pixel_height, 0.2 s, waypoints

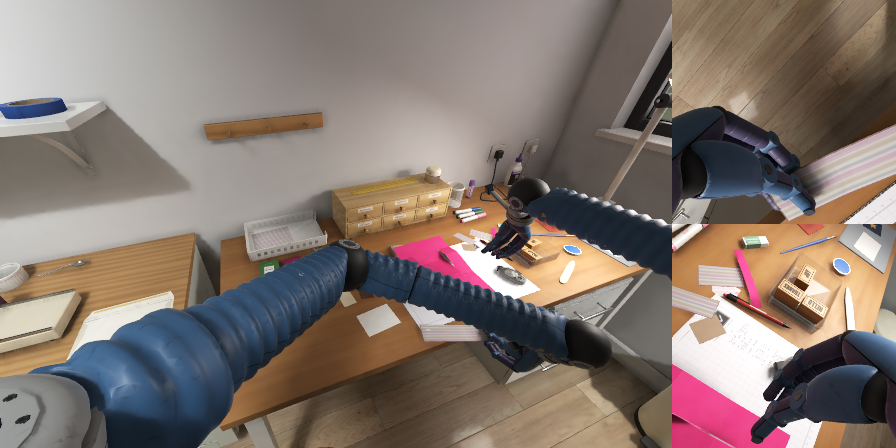R 464 558 652, -40 91 10, 89 36 27, 20, tips 15 24 144, 23 59 143, 6 59 142, -10 60 137. L 396 677 439, -29 42 86, -13 -91 40, 4, tips 15 -28 144, 23 -45 142, 6 -48 142, -11 -44 138. Camera 677, -1 57 82, 100 2 0

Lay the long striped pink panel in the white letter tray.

R488249119500500500501t500499499i500499499m500500501r500501501 L487334000500501500499t500498500i501500501m500500500r500502499
